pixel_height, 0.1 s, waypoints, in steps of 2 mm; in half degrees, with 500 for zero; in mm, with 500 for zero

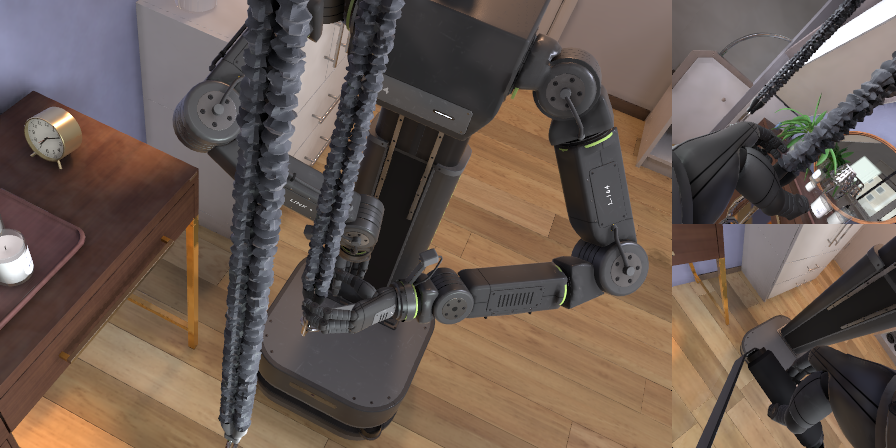R 165 1015 701, -9 89 -45, 20 46 86, 25, tips 12 22 103, 14 60 105, 3 59 105, -11 58 103, -24 55 92. L 110 827 562, -91 4 42, 42 0 91, 57, tips 13 -5 104, 17 -74 105, 3 -74 105, -11 -74 102, -23 -75 92. Camera 1846, 12 76 64, 99 -16 0

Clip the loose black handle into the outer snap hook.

R331296405484500507486t503539480i503471488m501487495r501493498l500500500 L319288509500499500501t500500500i500500500m500500500r499500500l499500500
